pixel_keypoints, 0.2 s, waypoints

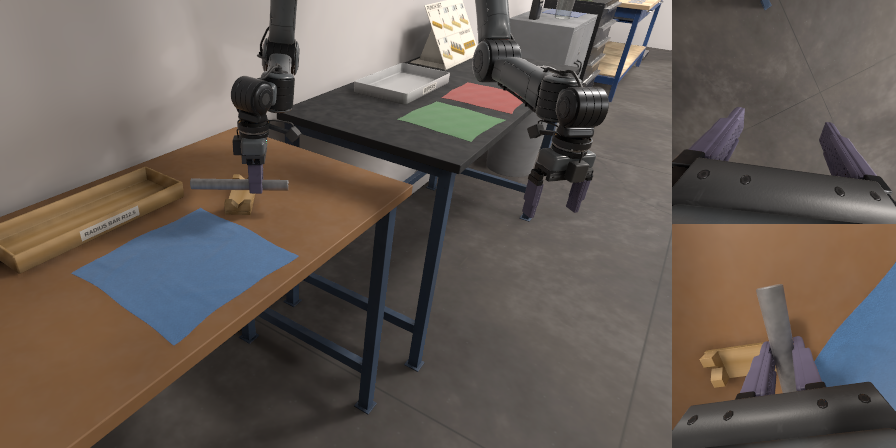R -182 -90 1164, -4 85 52, 5 52 -85, 24. L 437 -34 1029, -4 85 52, 96 -11 25, 94. Camera 1489, 4 -85 -52

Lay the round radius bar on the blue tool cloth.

R410373461412446455412452472 L729392499736469499689477499
